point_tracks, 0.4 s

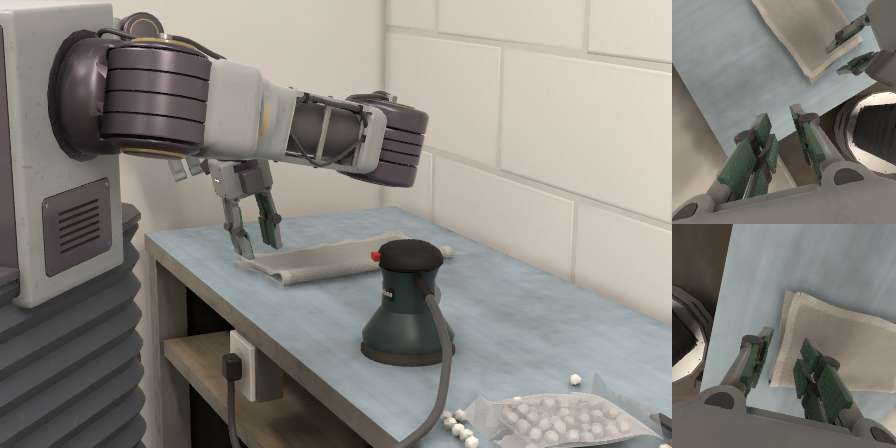R -127 27 1801, 19 92 35, 85 -33 41, 39. L -257 -99 1912, 32 93 21, 17 16 -97, 28. Camera 518, 0 -97 -24
0: (239.2, 169.9, 1.759)
1: (239.6, 245.8, 1.789)
2: (271.7, 233.4, 1.813)
10: (159.9, 98.1, 1.887)
11: (185.2, 166.3, 1.888)
12: (183.9, 163.3, 1.935)

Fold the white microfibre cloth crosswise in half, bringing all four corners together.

0: (240.3, 174.8, 1.763)
1: (240.7, 250.5, 1.792)
2: (272.8, 238.1, 1.816)
10: (160.0, 98.2, 1.887)
11: (185.3, 166.4, 1.888)
12: (184.0, 163.4, 1.935)
